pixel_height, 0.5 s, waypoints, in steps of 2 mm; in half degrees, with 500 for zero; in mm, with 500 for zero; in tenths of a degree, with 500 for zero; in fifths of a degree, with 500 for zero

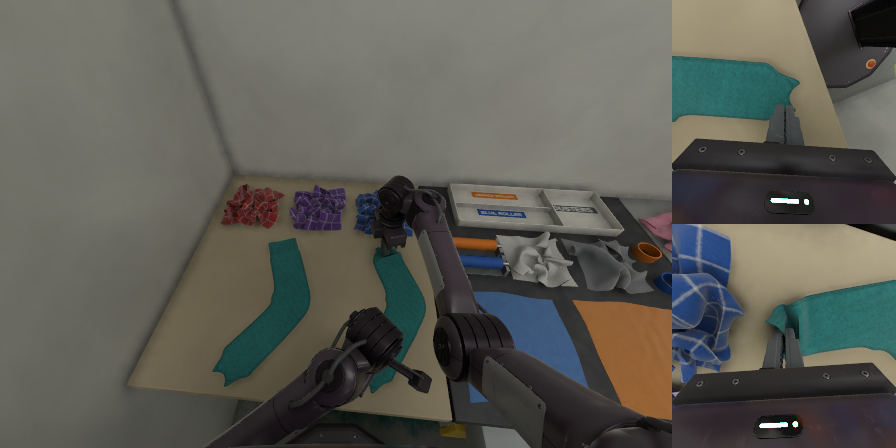R 138 643 465, 1 100 -3, 23 -3 -97, 3. L 59 624 150, 2 100 3, -61 3 -80, 1. Base. Head 0 49. Camera 1466, 0 75 66, 100 0 0

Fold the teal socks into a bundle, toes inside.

R385250416510500490501 L364370420500499499540 B500500500
